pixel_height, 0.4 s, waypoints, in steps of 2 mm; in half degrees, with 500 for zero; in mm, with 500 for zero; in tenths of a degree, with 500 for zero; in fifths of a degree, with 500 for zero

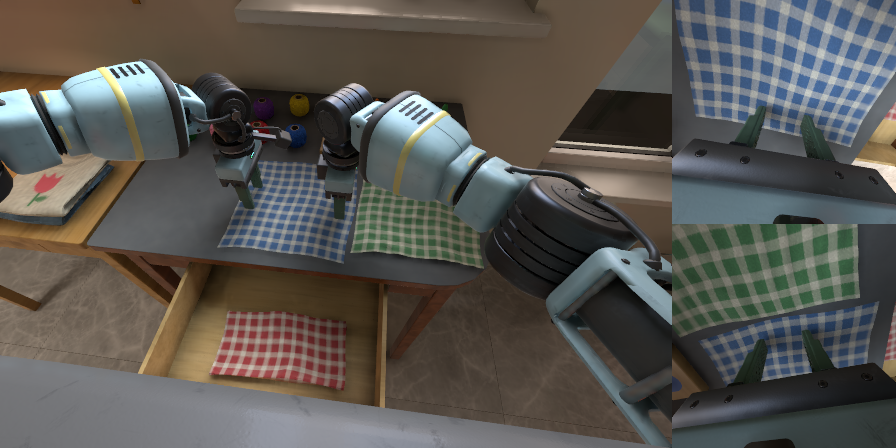R 12 475 394, -1 100 0, -15 0 -99, 50. L -177 475 421, 1 100 -1, -13 -1 -99, 50. Base. Head 7 54. Camera 1251, 0 81 58, 100 0 0

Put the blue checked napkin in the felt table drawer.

R341205382 L254196382 B500500500
